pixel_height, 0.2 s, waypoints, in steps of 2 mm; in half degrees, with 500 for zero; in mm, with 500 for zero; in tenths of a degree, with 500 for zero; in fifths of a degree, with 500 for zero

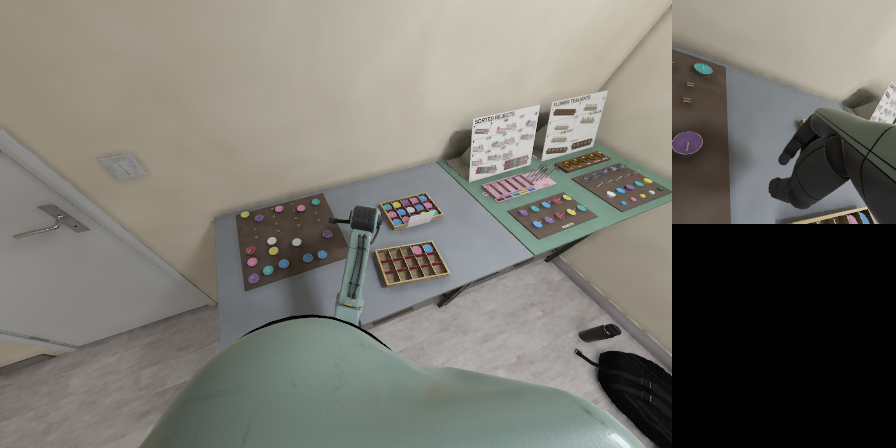R 100 704 516, 1 100 2, 32 -2 95, 11, tips 19 34 149, 21 77 150, 8 52 89, -13 49 80. Base. Head -20 52. Camera 1635, 0 79 62, 100 0 0

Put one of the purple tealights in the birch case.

R335226465500496501501t500499500i500500500m500500499r500500500 B500500500 E500500
